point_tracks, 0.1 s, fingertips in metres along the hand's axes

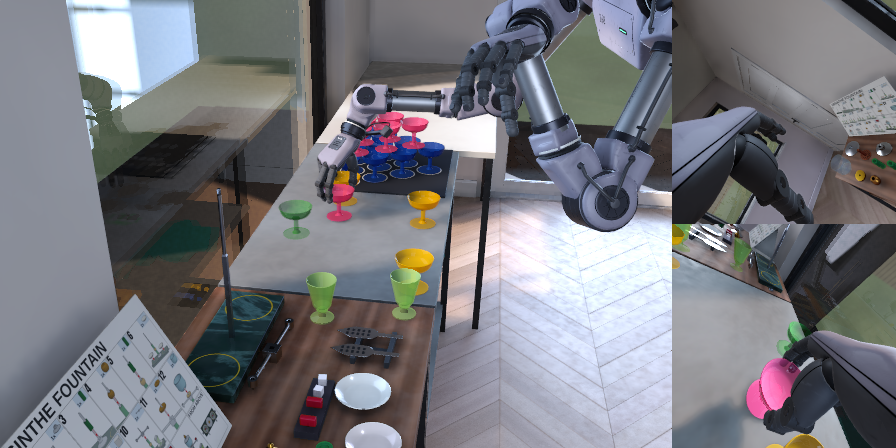R 10 -78 1750, 1 90 44, -73 31 -61, 65, tips 15 10 124, 24 89 125, 5 89 125, -11 40 63, -27 38 56. L 201 -142 941, -11 98 -16, 70 19 69, 96, tips 15 12 123, 26 -105 124, 5 -106 125, -16 -106 122, -40 -102 103. Base. Camera 762, -1 -90 -44
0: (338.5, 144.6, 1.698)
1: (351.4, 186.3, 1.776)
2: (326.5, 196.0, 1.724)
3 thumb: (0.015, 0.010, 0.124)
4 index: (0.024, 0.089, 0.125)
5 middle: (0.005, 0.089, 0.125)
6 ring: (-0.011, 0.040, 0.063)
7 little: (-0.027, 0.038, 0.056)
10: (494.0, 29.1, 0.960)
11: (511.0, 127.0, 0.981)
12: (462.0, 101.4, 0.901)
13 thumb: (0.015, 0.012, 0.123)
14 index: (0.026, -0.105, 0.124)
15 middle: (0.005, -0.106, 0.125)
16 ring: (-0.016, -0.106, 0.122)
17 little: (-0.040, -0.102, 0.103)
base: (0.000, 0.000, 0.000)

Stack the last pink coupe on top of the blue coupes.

0: (338.4, 136.2, 1.688)
1: (349.2, 179.2, 1.762)
2: (328.6, 187.1, 1.719)
3 thumb: (0.016, 0.025, 0.123)
4 index: (0.023, 0.080, 0.125)
5 middle: (0.005, 0.081, 0.124)
6 ring: (-0.011, 0.040, 0.060)
7 little: (-0.027, 0.038, 0.054)
